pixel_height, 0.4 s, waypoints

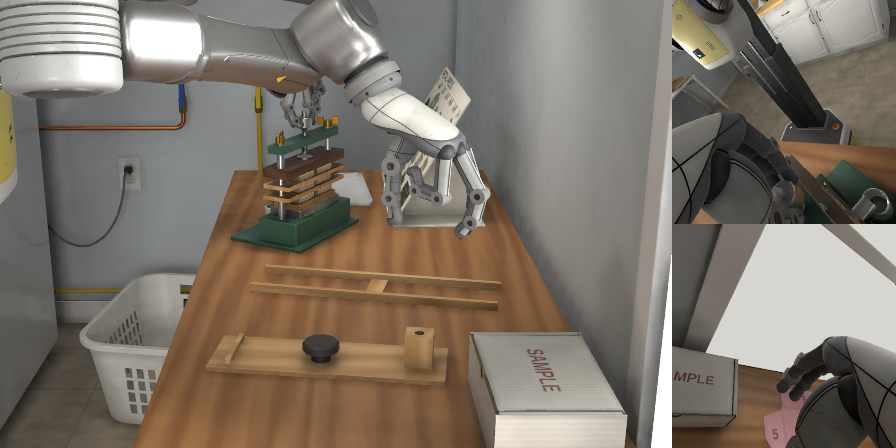R 105 337 1070, 0 100 0, 87 0 -50, 66, tips 12 10 134, 26 92 136, 7 92 135, -11 44 71. L -63 405 1924, 0 100 -1, 71 0 71, 22, tips 15 -31 134, 26 -68 135, 7 -70 135, -11 -47 60. Base. Camera 639, 0 31 95, 100 0 0

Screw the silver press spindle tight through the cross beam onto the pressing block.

R430217302500500500501t500500500m500500500r500500500 L303118234500443501502t500501500i500498500m500499500r500500500 B500500500
